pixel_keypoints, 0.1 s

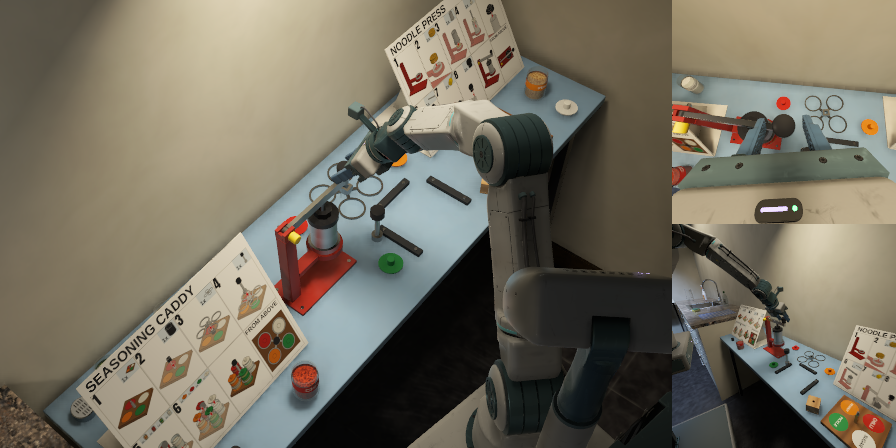R 18 -114 1782, -53 26 80, 47 -70 54, 52. Base. Camera 1586, -3 -62 -78

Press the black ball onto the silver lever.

R544381493503429493519393493 B500500500
